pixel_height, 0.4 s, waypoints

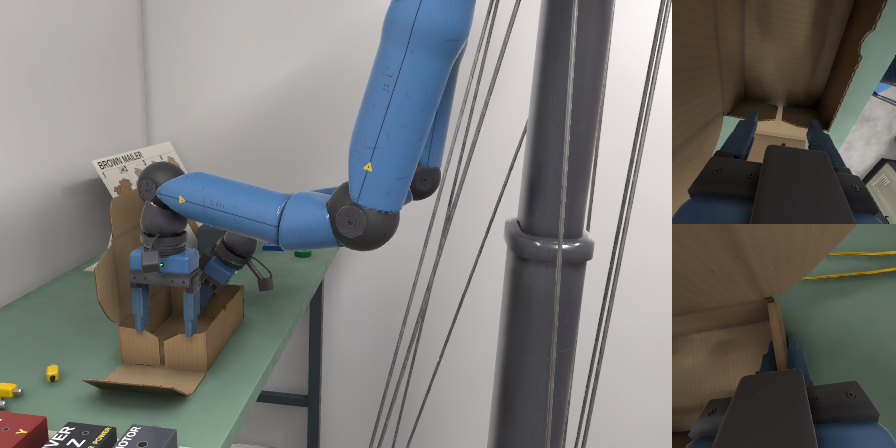R -261 457 1126, -54 84 9, 12 -4 99, 15. L -259 400 909, -1 100 -1, 99 1 -14, 71. Base. Camera 478, 1 24 97, 100 -3 0

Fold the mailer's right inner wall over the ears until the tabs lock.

R193308017500501504490 L168319084501497499460 B500500501
